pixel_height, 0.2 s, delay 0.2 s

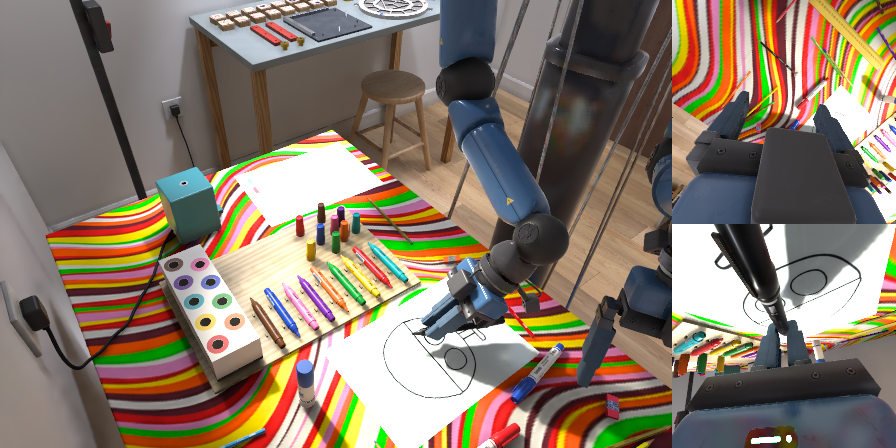R 164 668 482, -60 79 -11, 15 -3 -99, 14. L 314 462 256, -15 94 -31, -91 0 42, 94. Base. Camera 711, 0 67 74, 100 0 0

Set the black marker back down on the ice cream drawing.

R434337018502496506515 L639389249 B500500500
